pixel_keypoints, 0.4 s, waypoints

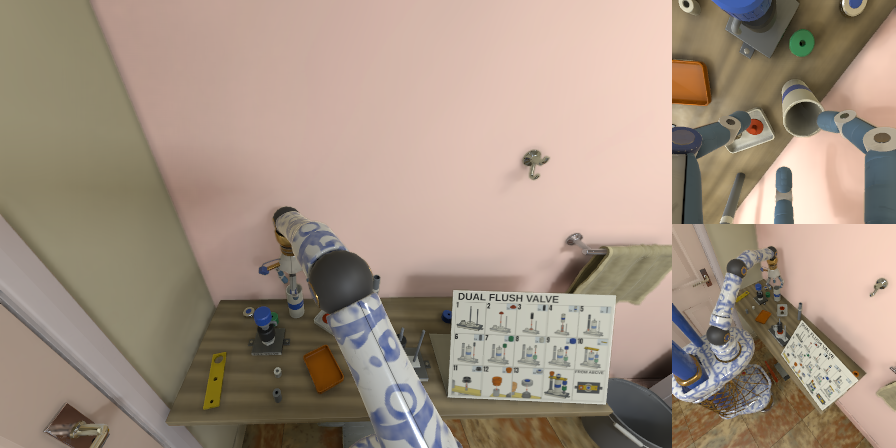R -127 194 804, 1 81 58, -6 -58 81, 72, tips 0 -44 147, 38 22 147, -38 22 147. Base. Camera 775, 0 -83 -55

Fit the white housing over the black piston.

R452547528455605524458569530t500500500i499500500m500500500 B500500500
